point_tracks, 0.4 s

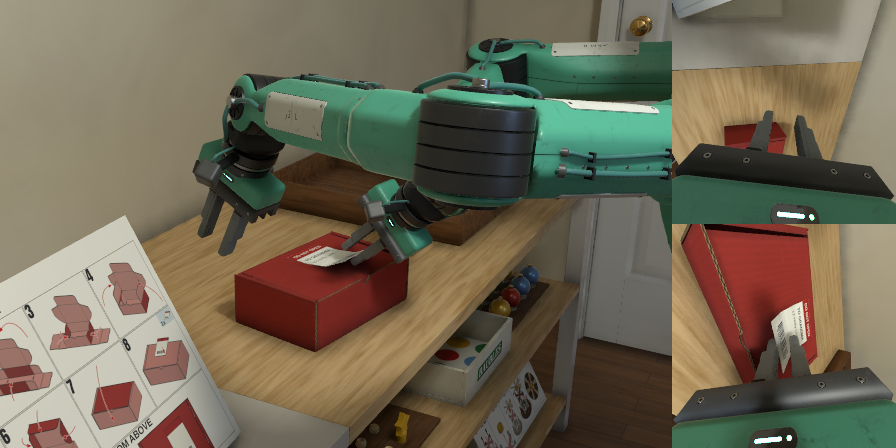R 29 41 1488, -60 47 65, -52 -84 13, 16. L -155 17 1275, -35 76 55, -71 -60 37, 30. Base. Camera 664, 2 -94 -35
0: (405.0, 211.9, 1.410)
1: (360.4, 259.6, 1.485)
2: (348.0, 239.7, 1.490)
10: (243.8, 163.2, 1.209)
11: (203.6, 224.6, 1.284)
12: (229.0, 247.4, 1.266)
base: (0.000, 0.000, 0.000)

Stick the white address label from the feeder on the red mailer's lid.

0: (421.2, 208.9, 1.392)
1: (375.2, 257.5, 1.467)
2: (362.5, 237.3, 1.472)
10: (243.7, 163.3, 1.210)
11: (203.5, 224.6, 1.284)
12: (228.9, 247.5, 1.266)
